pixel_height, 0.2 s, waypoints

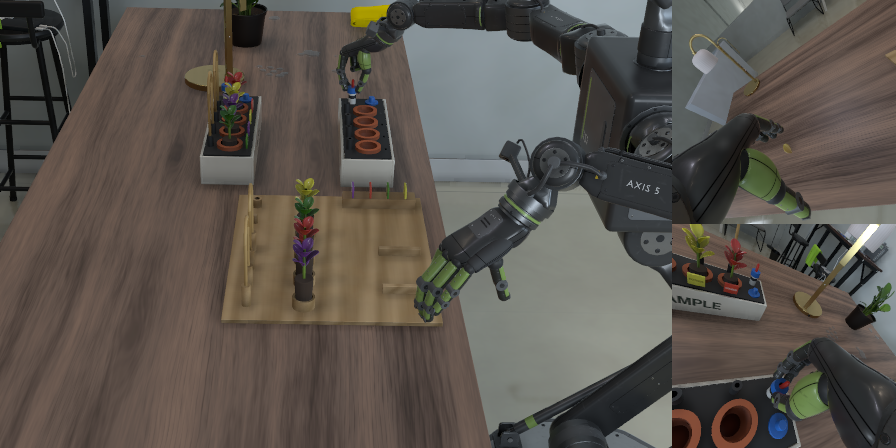R 65 896 2273, -8 99 -8, -83 -2 56, 15, tips 14 30 124, 24 60 126, 6 62 125, -11 43 56, -22 42 51. L 192 749 1145, 0 100 0, 96 0 28, 96, tips 15 12 123, 21 -106 124, 4 -106 125, -13 -107 122, -28 -104 102. Base. Camera 1008, 1 49 87, 100 -3 0

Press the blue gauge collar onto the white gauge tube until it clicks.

R351085111507500496485t501511497i499495498m500493497r500500500l500500500 L462298258500500500500 B500500500
